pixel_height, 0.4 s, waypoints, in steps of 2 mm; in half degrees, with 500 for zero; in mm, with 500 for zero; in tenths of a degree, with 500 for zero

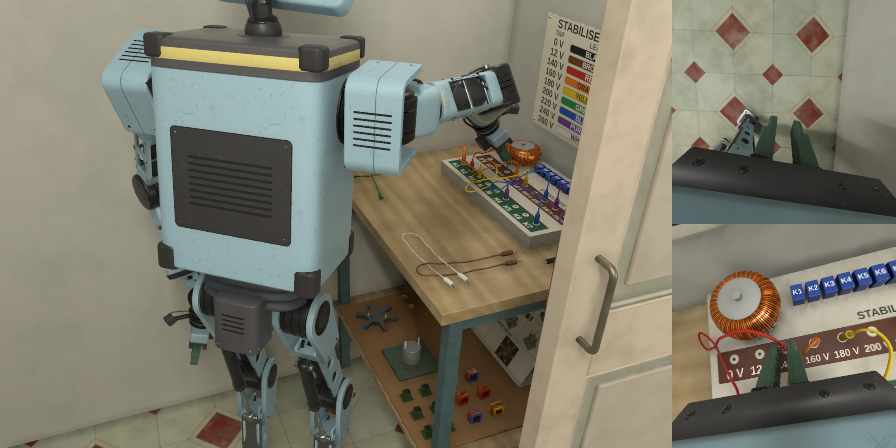R 473 777 1639, 54 83 18, 33 -1 -94, 11. L -409 1208 1302, -25 97 -7, -14 4 99, 20. Base. Camera 1682, -1 52 86, 100 2 0

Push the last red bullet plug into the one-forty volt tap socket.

R504161446500500500490 L194356237
